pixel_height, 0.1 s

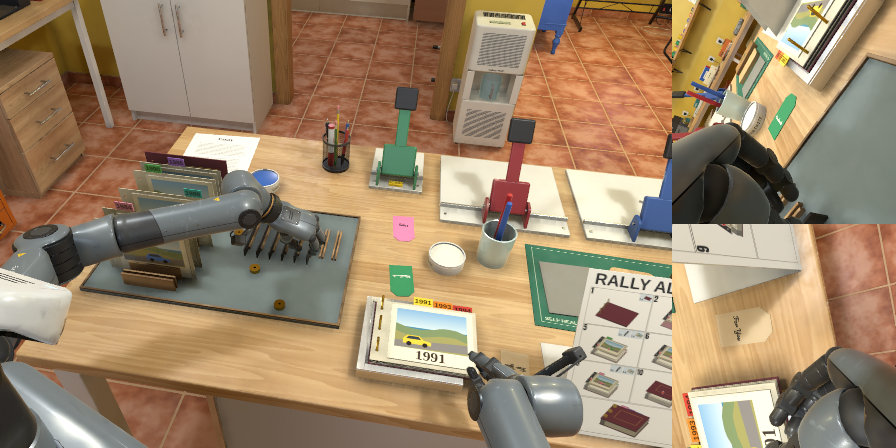R 261 746 502, -38 29 88, 33 93 -17, 12, tips 17 32 123, 25 61 124, 6 61 124, -13 40 66. L -50 804 844, 12 93 34, -98 6 16, 13, tips 17 -32 123, 25 -62 125, 6 -61 125, -13 -41 66. Base. Camera 870, 2 65 76, 100 -3 0

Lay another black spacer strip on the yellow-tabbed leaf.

R476362123506483493500t500500500i500500500m500500500r500500500 L304247065500500500499t500500500i500500500r500500500 B500500500
